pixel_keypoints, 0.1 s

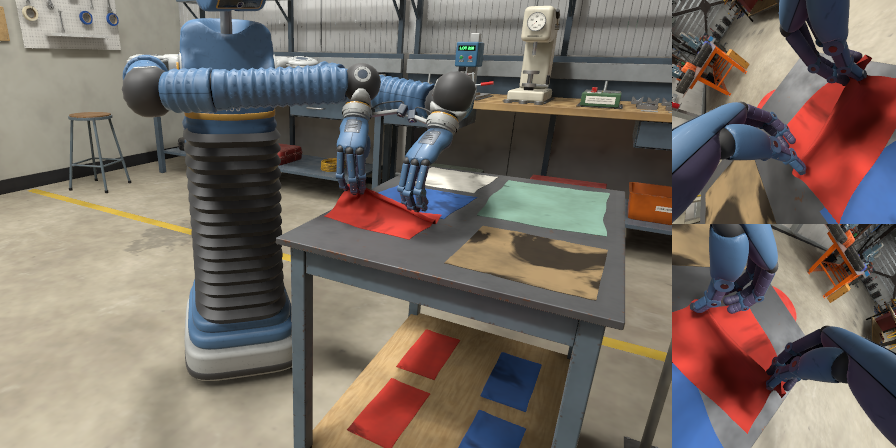R 47 -80 1054, 0 91 41, -24 40 -88, 0, tips 15 32 144, 25 42 143, 9 45 143, -10 42 138. L 175 -47 996, 3 92 38, 64 -31 70, 29, tips 15 -20 144, 23 -64 142, 6 -64 142, -10 -64 137. Camera 1141, 2 -94 -34

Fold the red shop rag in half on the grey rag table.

Rt503541491i492481489m496485492r500500500 L584388503588464505575476501t500500500i500500500m500500500r500500500
